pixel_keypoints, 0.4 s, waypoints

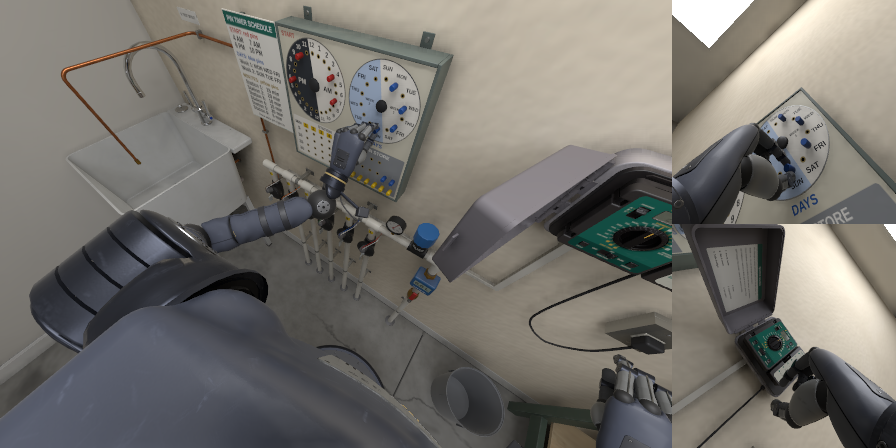R 447 233 363, 65 -38 66, -5 -89 -46, 11, tips 15 28 125, 16 64 125, 6 44 75, -10 40 66, -21 39 60. L 93 -228 556, 60 -66 46, 0 57 82, 2, tips 15 -34 124, 16 -57 125, 6 -45 63, -10 -43 56, -22 -42 51. Base. Head 36 55. Camera 1516, 0 -57 -82

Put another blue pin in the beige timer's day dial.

R791828501772722498780708504t501500500i500500500m500500500r500500501l500501500 L510397502536367507538351496t500506500i499495500m500500500r500500500l501500500 B500500500
